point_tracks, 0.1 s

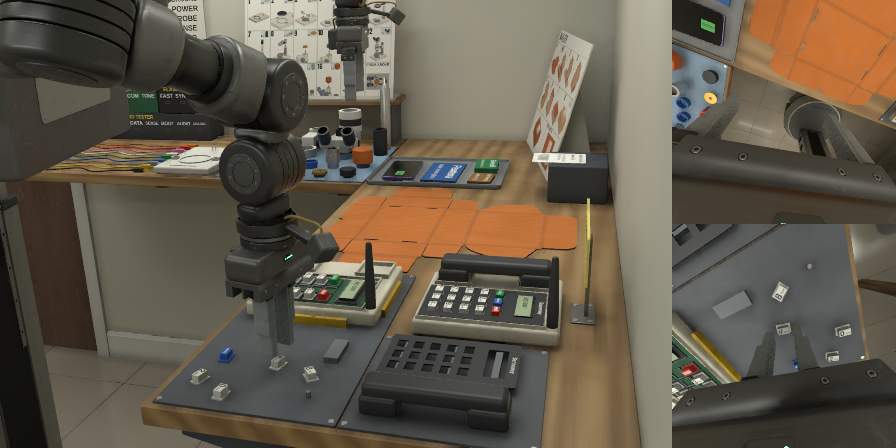R -69 136 879, 4 95 31, -49 29 -82, 24. L 36 -258 1448, 5 95 31, -15 32 -94, 110. Base. Camera 1240, -5 -95 -31
0: (268.5, 242.6, 0.841)
1: (286.3, 331.6, 0.897)
2: (265.1, 347.6, 0.861)
10: (351.4, 24.0, 1.410)
11: (349.2, 93.7, 1.387)
12: (358.0, 83.6, 1.509)
base: (0.000, 0.000, 0.000)

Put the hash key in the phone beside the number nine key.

0: (268.8, 248.3, 0.844)
1: (286.6, 336.6, 0.900)
2: (265.6, 352.8, 0.864)
10: (351.3, 24.0, 1.410)
11: (349.1, 93.7, 1.387)
12: (357.9, 83.5, 1.508)
